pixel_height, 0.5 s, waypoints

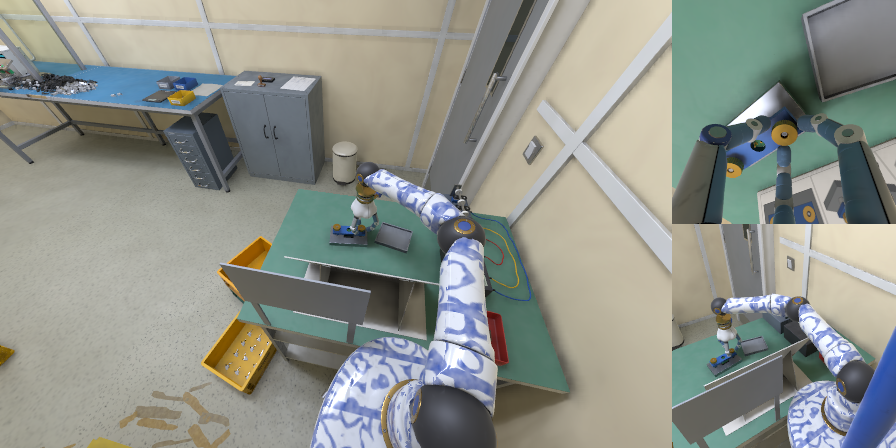R 99 696 597, 0 100 0, 30 0 -96, 36, tips 0 -26 147, 23 13 147, -23 13 146. Base. Head 11 49. Camera 767, 0 75 66, 100 0 0

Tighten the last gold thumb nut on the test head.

R360226070500527500475t500505499i495498500m508495500 B500500500
